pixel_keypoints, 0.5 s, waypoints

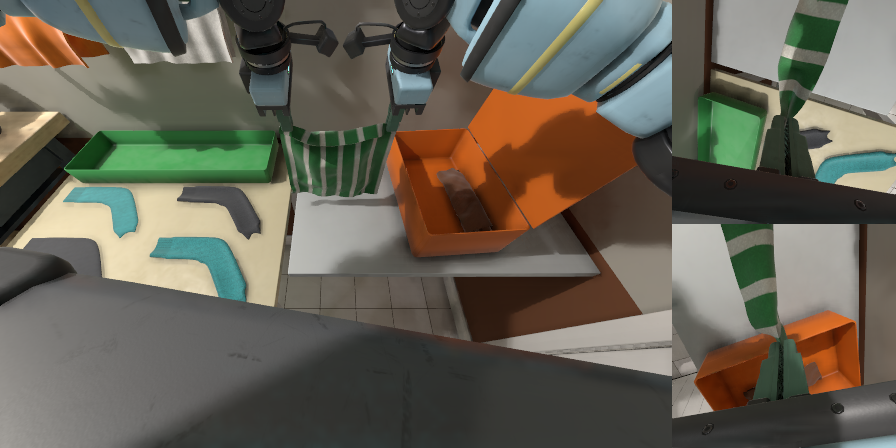R 110 -198 437, 1 33 94, -3 -94 33, 2. L -95 -195 431, 0 31 95, 1 95 -31, 2. Base. Head 9 57. Camera 1307, 0 -54 -84

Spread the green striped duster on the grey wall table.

R574255501555354504554343499 L433256502450354504450343499 B500500500 E500500
